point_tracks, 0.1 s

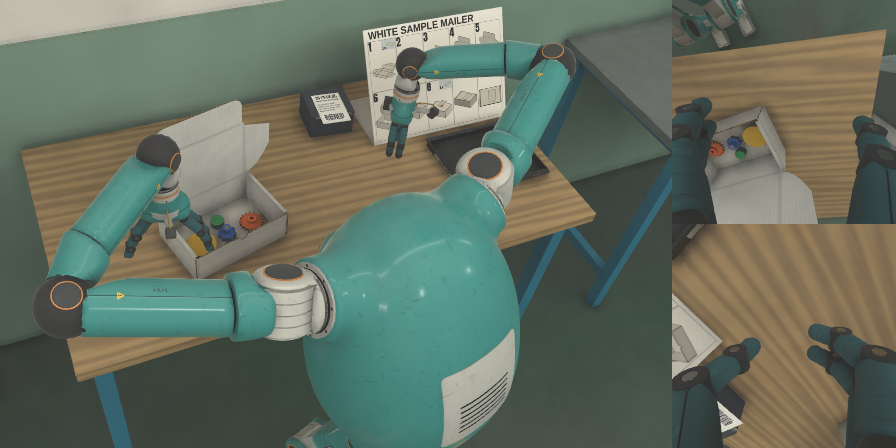R 145 -196 1791, -10 67 74, -16 72 -67, 44, tips 0 -31 146, 12 30 147, -12 30 147. L -317 42 1398, -9 67 74, -96 13 -23, 126, tips 0 76 146, 12 -74 147, -12 -74 147. Base. Camera 2123, 10 -66 -75
0: (402.6, 104.0, 1.703)
1: (395.9, 134.4, 1.813)
2: (393.1, 151.4, 1.770)
3: (0.000, -0.031, 0.146)
4: (0.012, 0.030, 0.147)
5: (-0.012, 0.030, 0.147)
10: (163.2, 201.7, 1.309)
11: (129.1, 250.4, 1.381)
12: (207.1, 239.8, 1.415)
13: (0.000, 0.076, 0.146)
14: (0.012, -0.074, 0.147)
15: (-0.012, -0.074, 0.147)
base: (0.000, 0.000, 0.000)

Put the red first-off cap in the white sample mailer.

0: (421.2, 98.1, 1.724)
1: (414.4, 128.7, 1.834)
2: (410.1, 144.8, 1.791)
10: (163.2, 201.7, 1.309)
11: (129.0, 250.3, 1.381)
12: (207.0, 239.9, 1.415)
13: (0.000, 0.075, 0.146)
14: (0.012, -0.074, 0.146)
